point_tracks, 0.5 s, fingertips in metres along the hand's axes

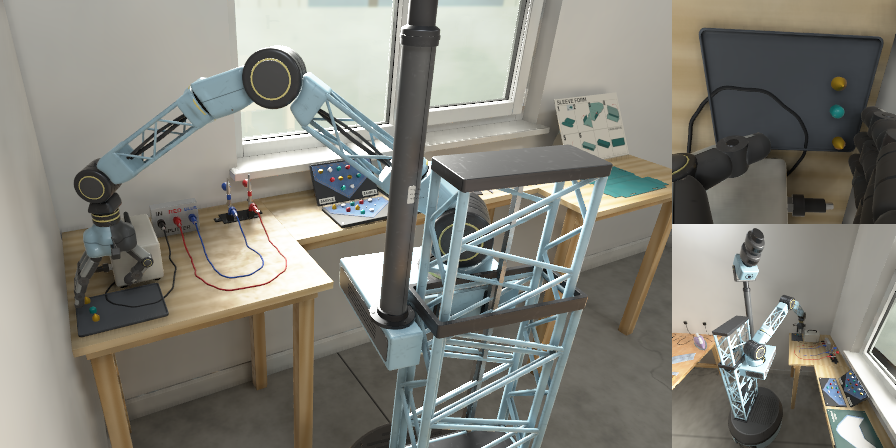R -535 149 1256, -4 89 46, -90 17 -41, 92, tips 0 -25 158, 30 91 178, 0 90 178, -30 91 178. Base. Camera 773, 3 -89 -46
0: (110.0, 241.2, 1.201)
1: (141.9, 278.6, 1.279)
2: (93.1, 288.7, 1.233)
3 thumb: (0.000, -0.025, 0.158)
4 index: (0.030, 0.091, 0.178)
5 middle: (0.000, 0.090, 0.178)
6 ring: (-0.030, 0.091, 0.178)
base: (0.000, 0.000, 0.000)

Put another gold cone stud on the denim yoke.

0: (108.3, 249.0, 1.205)
1: (140.2, 285.8, 1.283)
2: (91.5, 296.1, 1.237)
